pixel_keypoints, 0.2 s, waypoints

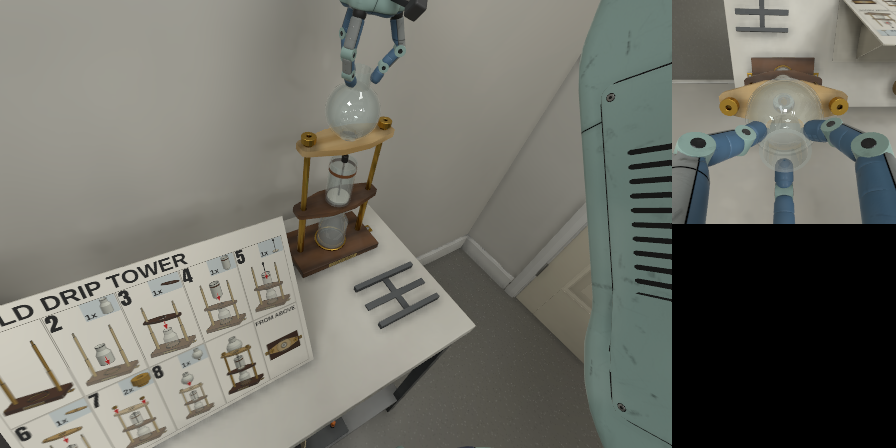R 39 -248 540, -13 69 71, -99 -7 -11, 37, tips 0 -26 146, 24 14 147, -22 13 146. Base. Camera 657, 13 -68 -72

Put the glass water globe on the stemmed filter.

R537151511535282508509277511t500519492i475484487m522488489 B500500500
